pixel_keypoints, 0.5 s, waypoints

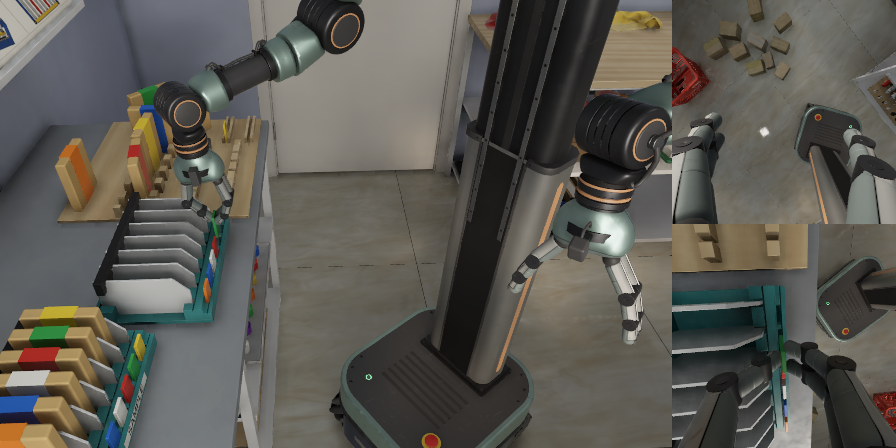R -240 -19 1021, 9 76 65, 99 -10 -3, 0, tips 0 -10 145, 12 7 147, -12 8 147. L 308 105 679, -2 89 46, -77 -31 56, 126, tips 0 75 145, 12 -74 147, -12 -74 147. Base. Camera 741, 0 -76 -65

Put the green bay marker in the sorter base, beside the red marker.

R365425520377499517383498517t500510495i500491496m500492496 L756497500 B500500500
